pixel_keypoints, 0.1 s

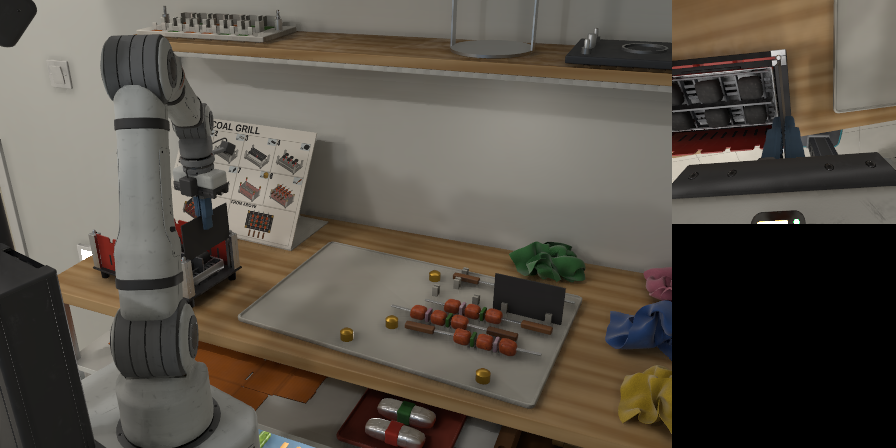R -280 -3 1477, 3 91 42, 84 20 -50, 3. Base. Camera 1638, -3 -91 -42

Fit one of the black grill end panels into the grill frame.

R363424502367501501372503503 B500500500
